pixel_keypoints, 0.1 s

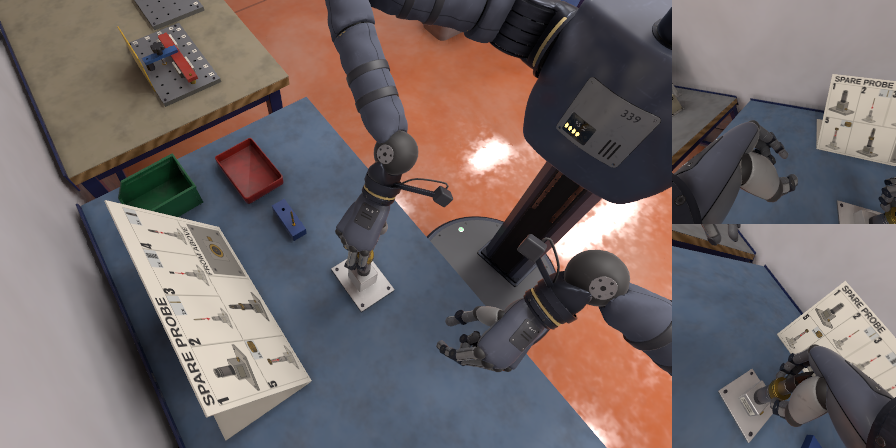R 58 59 831, 1 47 88, -53 75 -39, 25, tips 15 27 124, 24 67 125, 7 67 125, -10 41 57, -22 41 51. L 176 172 665, -55 14 82, 43 -79 43, 15, tips 15 -26 125, 15 -67 125, 6 -44 75, -10 -40 66, -21 -39 60. Base. Camera 1723, -1 -47 -88

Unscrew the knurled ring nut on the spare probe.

R531502501530534498526555503t500515496i499493499m500492498r500501499l500501500 L679672500614650498608676501t500499499i499500500m500500500r499500500l500500500 B500500500
